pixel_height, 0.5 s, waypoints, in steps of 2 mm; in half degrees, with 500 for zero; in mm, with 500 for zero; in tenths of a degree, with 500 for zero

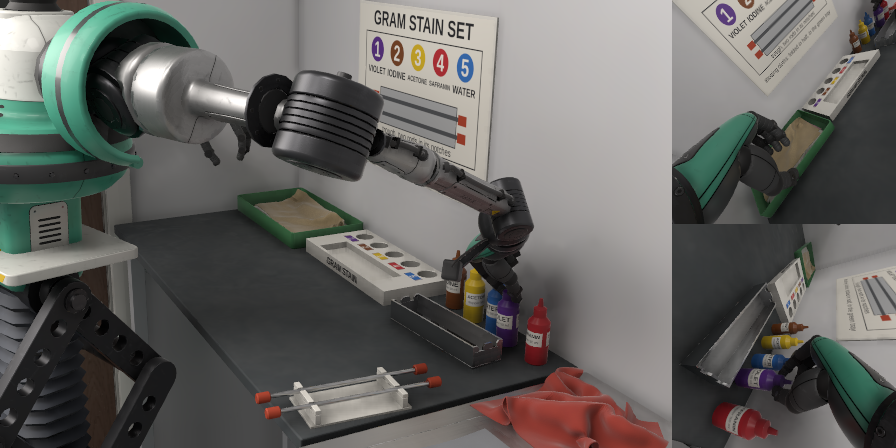R 261 483 1191, 51 82 27, -46 0 89, 5, tips 15 32 124, 15 60 125, 7 44 66, -10 40 59, -21 40 53. L -210 406 1698, 24 97 0, -97 24 -1, 34, tips 15 -23 124, 21 -72 125, 4 -72 125, -13 -72 122, -27 -74 109. Base. Camera 1422, 0 31 95, 100 -1 0

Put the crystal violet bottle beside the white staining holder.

R500268487500500500495t501513496i502487495m500501496r500502498l500502498 L227155508500500500501t500500500i500500500m500500500r500500500l500500500 B500500500
